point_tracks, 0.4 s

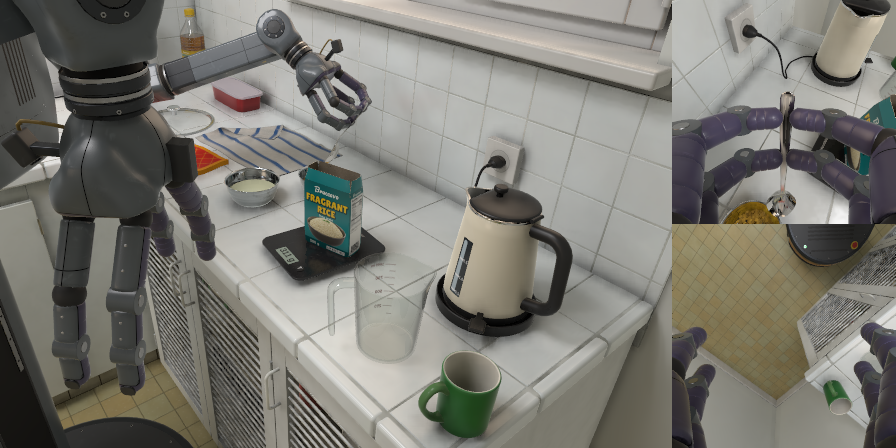R -167 66 483, -2 85 52, 12 -51 85, 151, tips 22 -87 176, 22 87 176, -22 87 176, -22 -87 176. L 50 -228 1179, 68 73 -1, -46 42 -78, 5, tips 22 14 155, 22 -11 155, -22 -10 156, -22 12 156. Camera 646, 2 -85 -52
0: (125.4, 176.8, 0.421)
1: (103.2, 367.4, 0.411)
2: (184.0, 244.4, 0.556)
3: (0.022, -0.087, 0.176)
4: (0.022, 0.087, 0.176)
5: (-0.022, 0.087, 0.176)
6: (-0.022, -0.087, 0.176)
10: (320.6, 79.0, 1.180)
11: (355.5, 120.4, 1.169)
12: (360.4, 117.3, 1.189)
13: (0.022, 0.014, 0.155)
14: (0.022, -0.011, 0.155)
15: (-0.022, -0.010, 0.156)
16: (-0.022, 0.012, 0.156)

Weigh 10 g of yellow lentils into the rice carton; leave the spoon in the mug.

0: (125.1, 176.9, 0.421)
1: (102.9, 367.6, 0.411)
2: (183.8, 244.6, 0.556)
10: (320.5, 92.3, 1.247)
11: (354.5, 131.3, 1.243)
12: (357.8, 128.8, 1.259)
13: (0.022, 0.010, 0.153)
14: (0.022, -0.007, 0.153)
15: (-0.022, -0.007, 0.154)
16: (-0.022, 0.009, 0.155)
